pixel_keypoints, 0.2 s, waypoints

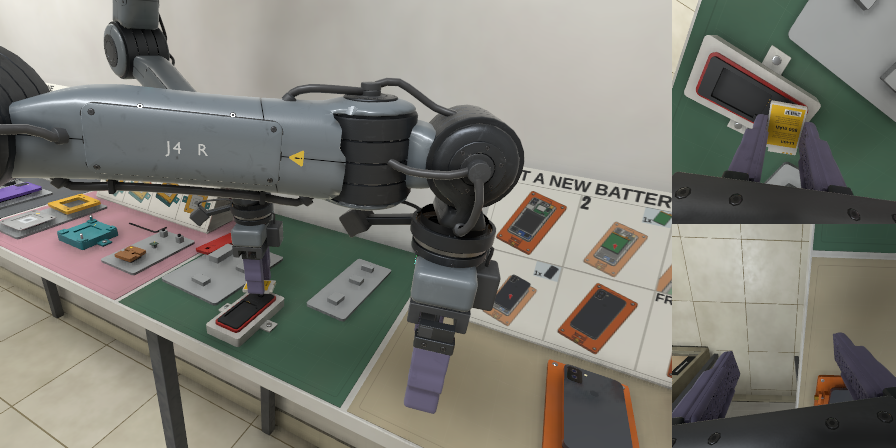R 90 134 409, -6 90 42, 26 -39 88, 94. L -138 101 731, 0 90 44, 10 -44 89, 33. Base. Camera 470, 6 -90 -43

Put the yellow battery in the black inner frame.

R609542500 L410497480417577480419599487 B500500500
